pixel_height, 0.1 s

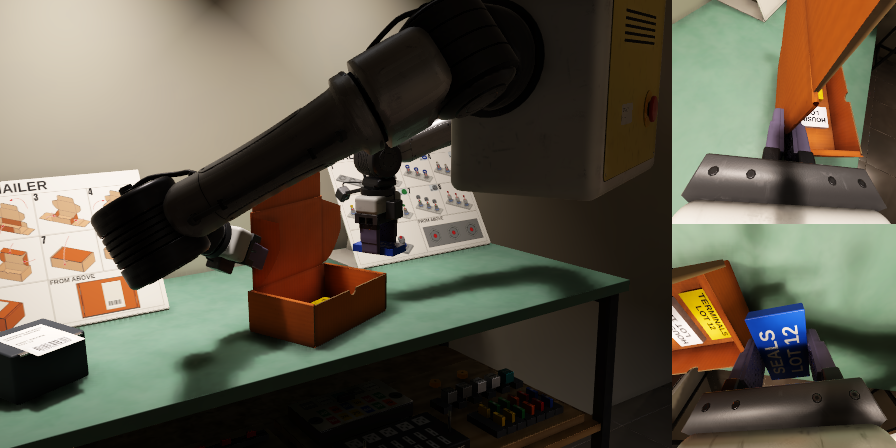R 79 330 1341, 1 100 0, 58 0 82, 51. L -148 307 1171, 54 50 67, 78 0 -63, 5. Base. Camera 442, 0 21 98, 100 2 0

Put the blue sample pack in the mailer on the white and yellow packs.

R359249112500501500497 L255256136500500500495
